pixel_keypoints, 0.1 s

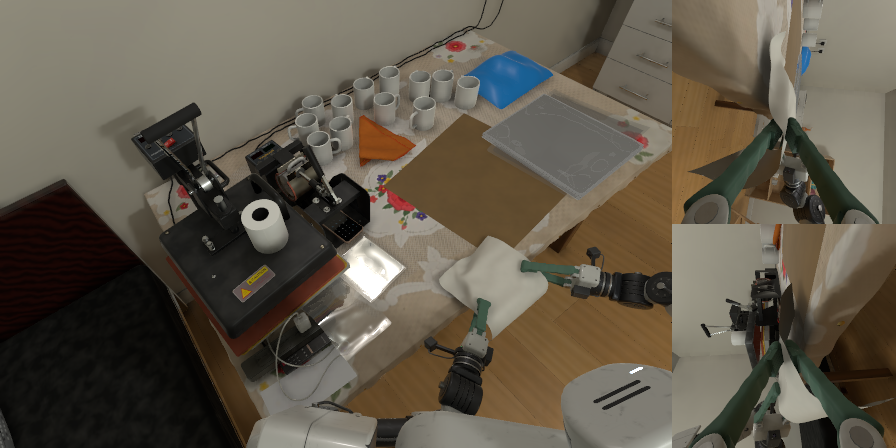R 509 118 1065, -90 -19 39, 26 47 84, 1. L 375 210 1015, 43 -64 64, 6 -68 -73, 1. Camera 1779, -11 -59 -80

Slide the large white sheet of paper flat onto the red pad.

R733577473681559477681562471 L628678470639616476637621471
